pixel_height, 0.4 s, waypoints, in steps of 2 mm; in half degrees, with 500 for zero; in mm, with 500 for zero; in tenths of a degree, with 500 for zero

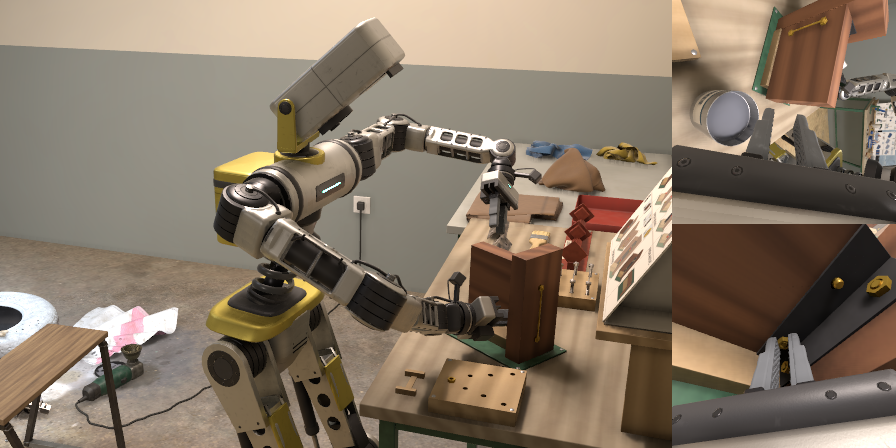R 376 776 1592, 90 19 40, 40 -74 -54, 12. L 378 660 1848, -17 64 -75, -57 -68 -45, 24. Base. Camera 1667, 0 33 94, 100 0 0

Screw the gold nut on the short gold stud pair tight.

R514316447544500530496 L496225503
